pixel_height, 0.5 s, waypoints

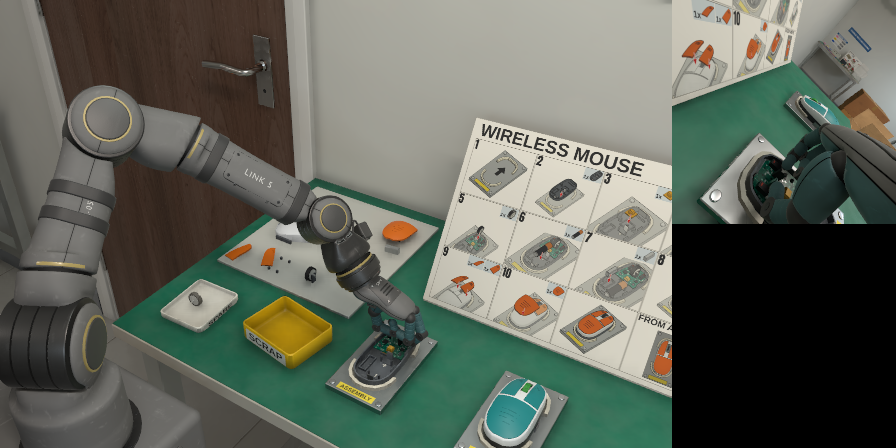R 74 732 790, 5 100 3, 82 -2 -58, 9, tips 14 24 90, 15 54 92, 6 37 60. Base. Camera 756, -1 55 83, 100 2 0

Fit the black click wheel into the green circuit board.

R392319056500500500502t500499500i500501500m499500501 B500500500
